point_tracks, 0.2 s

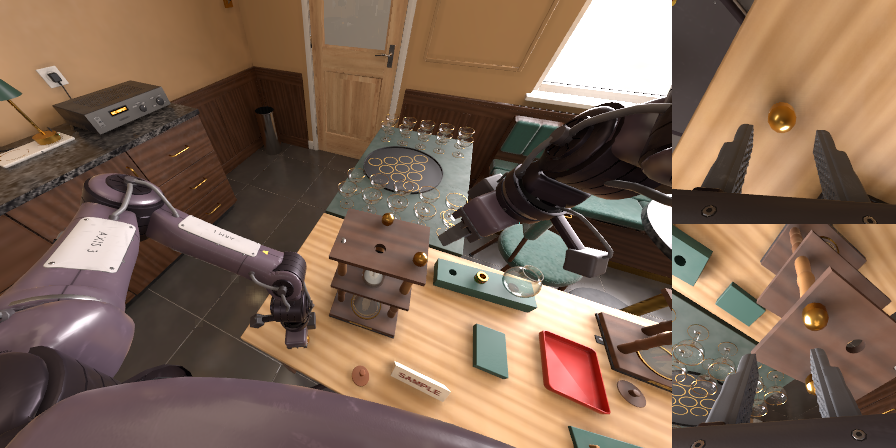R 211 17 389, -13 38 91, -92 31 -26, 40. L -95 305 628, 0 65 76, -7 -76 65, 46. Base. Head 11 49. Camera 744, 0 -65 -76
0: (517.4, 199.8, 0.279)
1: (469.7, 227.5, 0.397)
2: (443.2, 238.4, 0.381)
10: (295.2, 317.4, 0.537)
11: (301.3, 319.6, 0.649)
12: (300.6, 344.7, 0.606)
base: (0.000, 0.000, 0.000)
head: (0.195, 0.854)

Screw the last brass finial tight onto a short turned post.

0: (517.1, 199.5, 0.279)
1: (469.5, 227.3, 0.397)
2: (442.9, 238.2, 0.381)
10: (295.2, 317.6, 0.538)
11: (301.4, 319.7, 0.650)
12: (300.7, 344.9, 0.607)
